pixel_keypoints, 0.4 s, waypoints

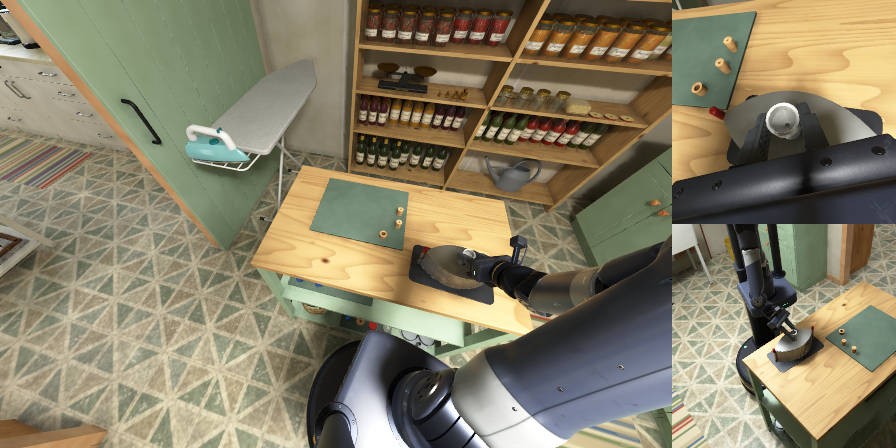R 394 94 667, -8 -21 97, 99 -9 6, 33. Base. Camera 1524, 0 -59 -81

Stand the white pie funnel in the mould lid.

R664571490620548491644544493
